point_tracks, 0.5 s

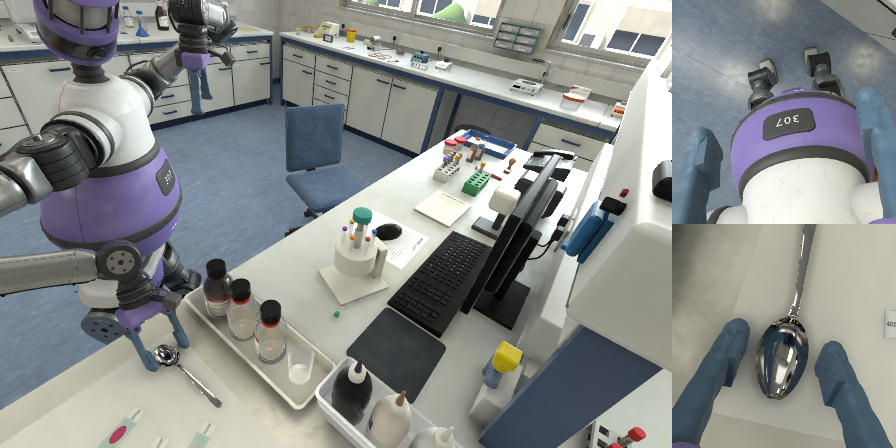R -341 258 674, 28 92 27, -55 38 -74, 52. L -348 -318 867, -11 79 61, 10 62 -78, 100. Camera 1609, 11 -79 -61
0: (140.1, 299.7, 0.641)
1: (181.8, 339.4, 0.700)
2: (148.9, 363.2, 0.647)
10: (194.5, 49.9, 0.795)
11: (196.1, 108.8, 0.821)
12: (205.9, 93.6, 0.914)

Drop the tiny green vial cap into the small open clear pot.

0: (143.7, 296.9, 0.622)
1: (186.9, 338.4, 0.679)
2: (153.2, 362.8, 0.625)
10: (194.5, 49.9, 0.795)
11: (196.1, 108.8, 0.820)
12: (205.9, 93.6, 0.914)
